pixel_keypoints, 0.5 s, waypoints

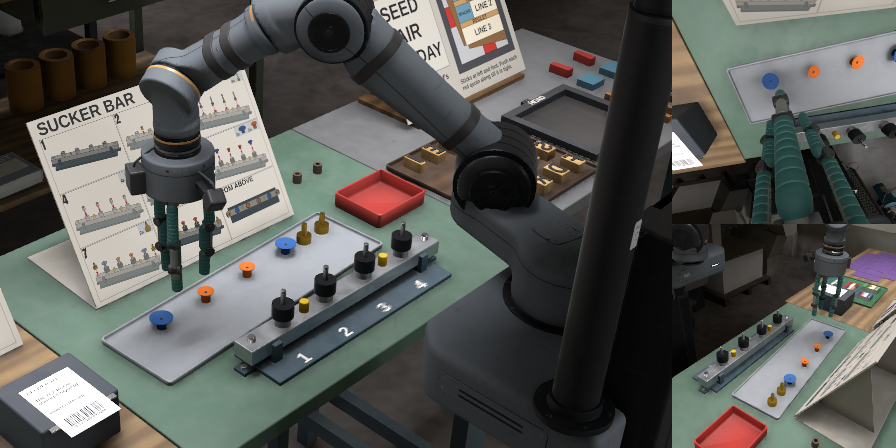R -223 66 1626, -4 85 52, 13 -52 85, 49. Camera 1046, 5 -85 -53

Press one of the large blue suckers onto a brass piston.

R322519526319640526332600525
